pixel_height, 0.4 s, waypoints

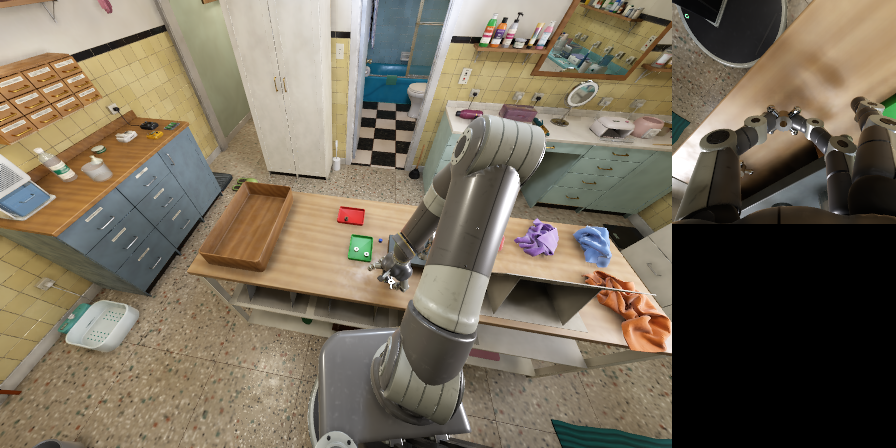R 228 868 408, -1 100 0, -57 0 82, 17, tips 0 -22 175, 30 96 176, 0 18 178, -30 94 176. Base. Camera 925, 0 77 63, 100 0 0

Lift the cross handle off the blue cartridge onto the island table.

R389284025500500500485t500516494i500499501m500475489r500501500 B500500500
